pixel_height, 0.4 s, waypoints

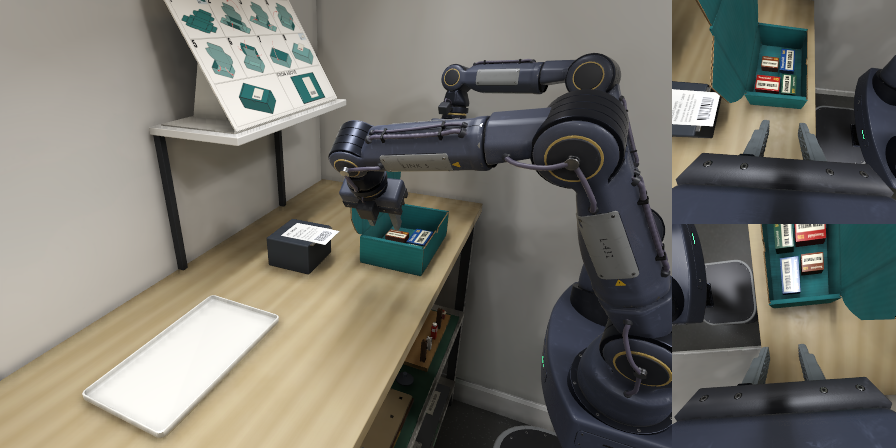R 300 361 1155, -7 97 -22, -89 3 45, 41. L 92 363 802, 29 80 53, 89 -3 -45, 41. Base. Camera 528, -1 42 91, 100 1 0

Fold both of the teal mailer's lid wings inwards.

R404163160500500499500 L344213155500500499500 B500500500
